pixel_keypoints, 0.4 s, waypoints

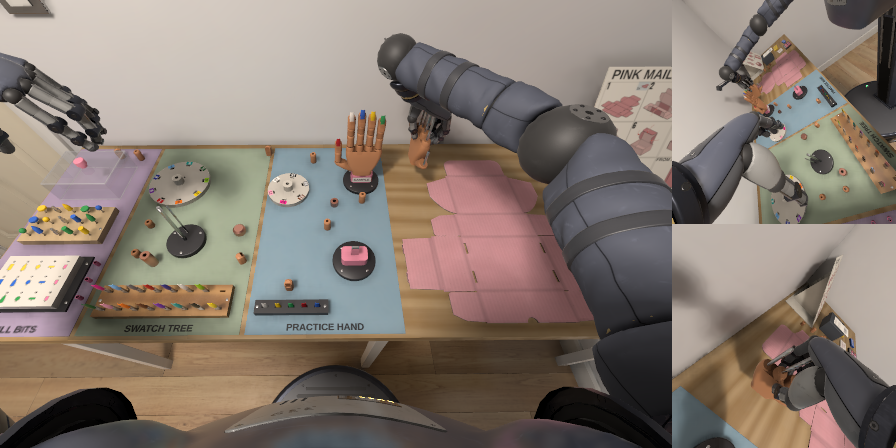R 212 -221 687, 0 56 83, 98 -15 10, 19, tips 16 31 124, 20 65 125, 4 64 125, -13 61 122, -28 62 110. L -411 -115 399, 0 56 83, -100 7 -5, 96, tips 15 12 123, 21 -106 124, 4 -106 125, -13 -107 122, -28 -104 102. Base. Head 0 56. Camera 590, 0 -56 -83

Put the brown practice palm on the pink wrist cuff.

R594302453576377456583371464t500514496i500491498m500497499r501497499l500500500 L129245499171382499255375500
